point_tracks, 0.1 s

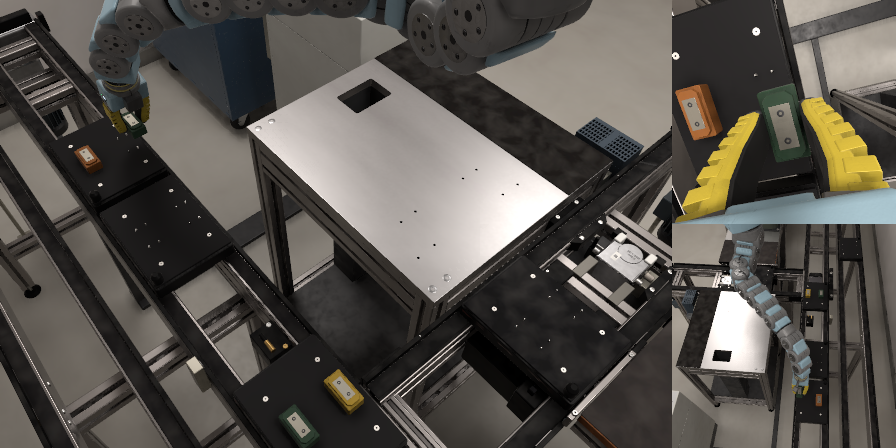R -434 -217 1236, -17 42 89, 77 -51 39, 28. Base. Camera 1800, -1 -61 -79
0: (121.5, 84.5, 1.129)
1: (119.8, 125.4, 1.226)
2: (140.4, 115.4, 1.245)
base: (0.000, 0.000, 0.000)

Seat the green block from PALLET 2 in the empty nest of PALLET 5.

0: (121.7, 84.5, 1.129)
1: (122.0, 124.4, 1.228)
2: (138.7, 116.2, 1.243)
base: (0.008, 0.009, -0.021)
